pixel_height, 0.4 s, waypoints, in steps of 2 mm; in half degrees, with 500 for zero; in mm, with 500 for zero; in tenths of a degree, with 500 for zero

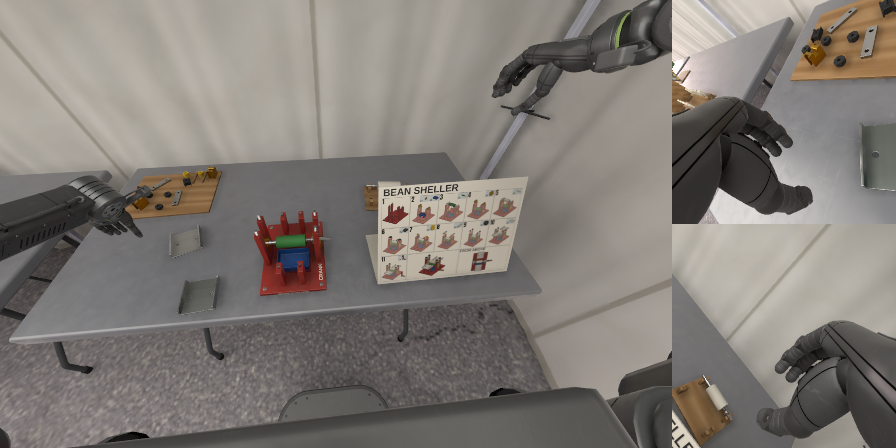R 314 175 441, -13 96 26, -40 -29 87, 35, tips 12 15 105, 18 63 105, 3 63 105, -11 64 102, -23 65 92. L -558 494 391, 0 100 0, 88 0 -48, 39, tips 12 -13 105, 18 -65 106, 3 -65 105, -11 -66 102, -23 -67 92. Base. Camera 1406, 0 77 64, 100 0 0

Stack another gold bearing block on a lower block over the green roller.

R507099615t500500500r500500500l500500500 L107255427500476500499t500500500i500500500m500500500r500500500 B500500500
